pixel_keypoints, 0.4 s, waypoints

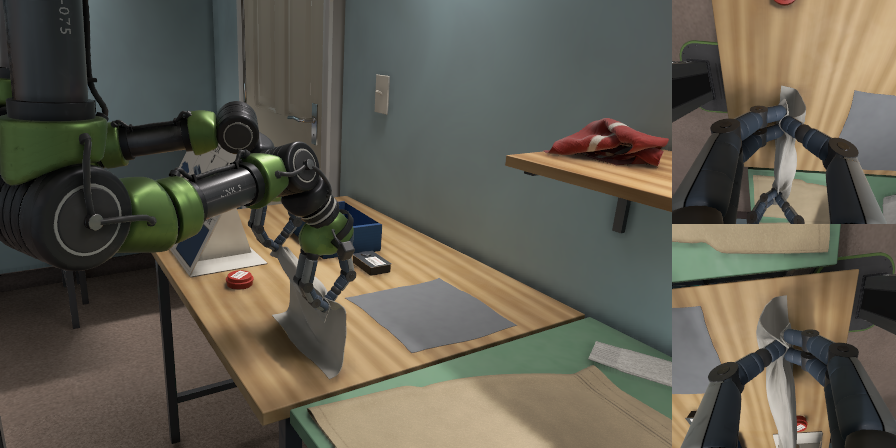R -18 125 930, -3 95 32, -88 12 -47, 0, tips 0 -6 142, 12 8 144, -12 6 144. L -116 35 1087, -3 95 32, 88 -13 46, 0, tips 0 5 141, 12 -6 144, -12 -7 144. Base. Camera 537, 3 -95 -32

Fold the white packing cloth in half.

R507526525510623525498627523t500515492i500486494m500488494 L455451522459538521449541521t500485492i500512494m500513494 B500500500
